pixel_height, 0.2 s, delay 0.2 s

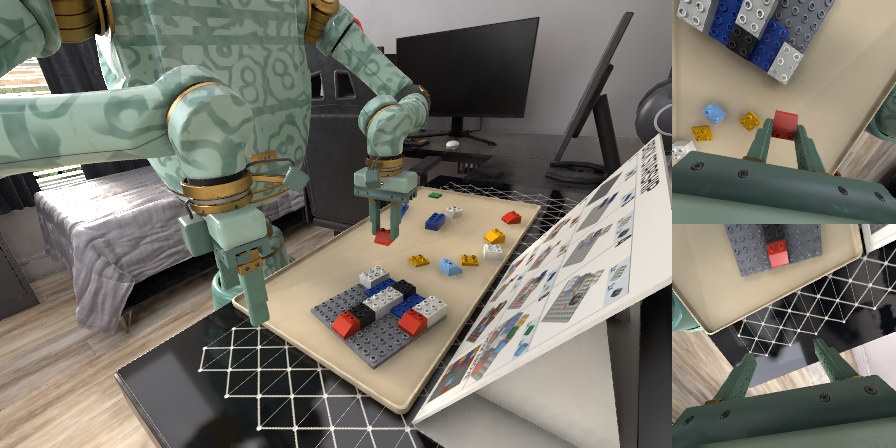R -132 236 325, -1 100 1, 60 1 -80, 80. L 78 290 587, 0 100 1, -82 -1 57, 30. Base. Camera 372, -3 42 91, 100 7 0

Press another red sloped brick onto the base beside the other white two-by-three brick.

R242294136 L362255070499530500470 B500500500
